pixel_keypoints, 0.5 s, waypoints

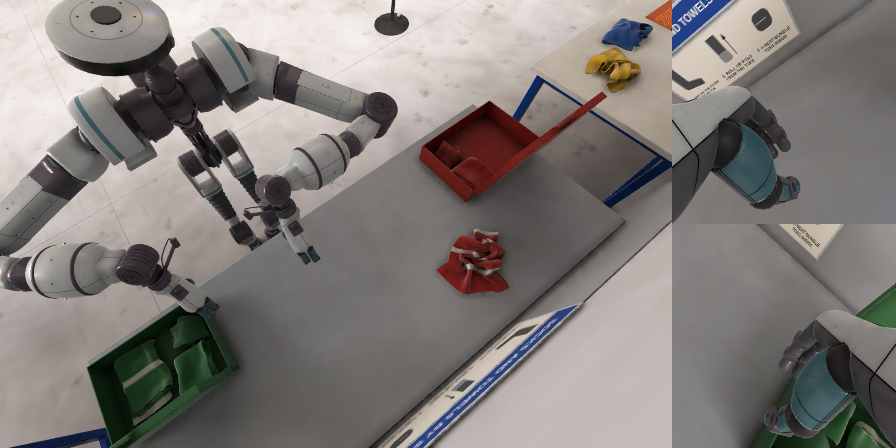R -420 243 1024, -1 36 93, 75 62 -23, 56, tips 21 20 154, 30 96 155, 6 96 154. L -108 90 1054, 8 42 90, -60 -71 38, 36, tips 22 -29 153, 29 -86 155, 6 -86 154. Base. Camera 1988, -7 -42 -90

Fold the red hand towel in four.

R354603500360599501378625499t500500500i501500500m500500500 L460518500463532498470546502t500501500m500500500 B506579500
